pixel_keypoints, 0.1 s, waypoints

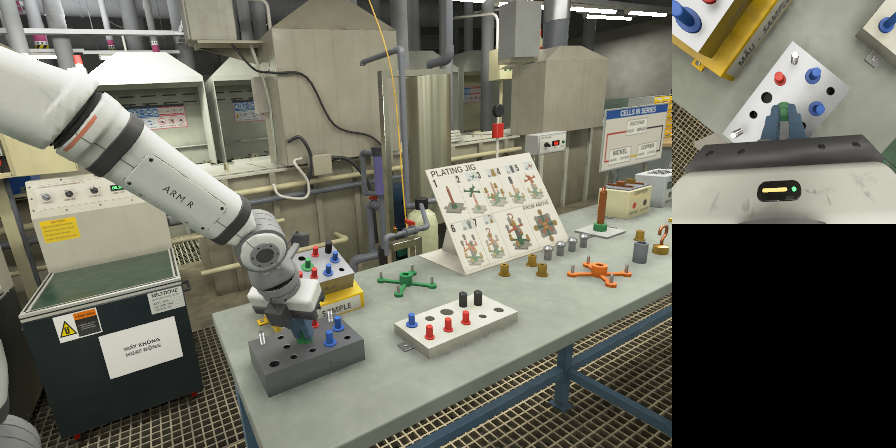R -59 190 666, 23 75 62, 93 1 -36, 11. Base. Camera 415, -9 -96 -26

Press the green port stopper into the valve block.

R447605511463666507473668513 B501500500
